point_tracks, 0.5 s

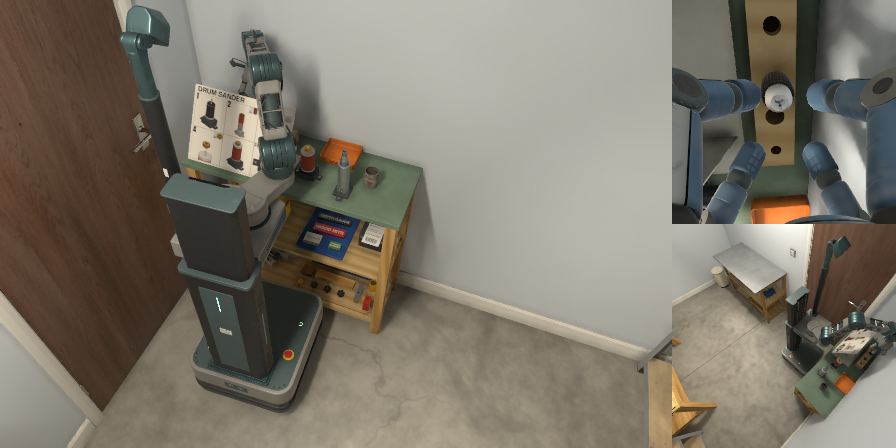R -309 -505 2078, -4 58 82, 92 -31 26, 52, tips 0 -36 157, 36 0 157, 0 35 157, -35 0 157. Base. Camera 1449, 3 -65 -76
0: (254.8, 71.9, 1.980)
1: (248.8, 98.5, 2.069)
2: (266.0, 94.1, 2.087)
3: (0.000, -0.036, 0.157)
4: (0.036, 0.000, 0.157)
5: (0.000, 0.035, 0.157)
6: (-0.035, 0.000, 0.157)
base: (0.000, 0.000, 0.000)

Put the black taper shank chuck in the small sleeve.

0: (255.9, 78.0, 2.000)
1: (249.7, 104.0, 2.089)
2: (266.8, 99.6, 2.108)
